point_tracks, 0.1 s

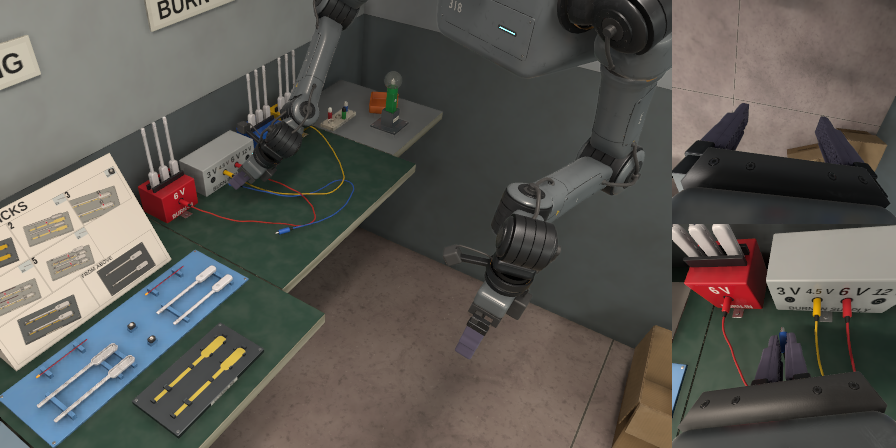R -255 -111 1467, -64 42 65, 35 -59 73, 11. L 237 175 946, -16 72 68, 56 -50 66, 94. Base. Camera 1719, 2 -77 -63
0: (262.2, 157.3, 1.389)
1: (233.5, 183.3, 1.455)
2: (239.3, 177.0, 1.478)
10: (502.9, 281.4, 0.865)
11: (489.9, 307.5, 0.984)
12: (463.1, 350.2, 0.908)
base: (0.000, 0.000, 0.000)

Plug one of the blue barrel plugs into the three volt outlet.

0: (255.8, 159.9, 1.389)
1: (230.3, 182.3, 1.468)
2: (235.1, 178.4, 1.482)
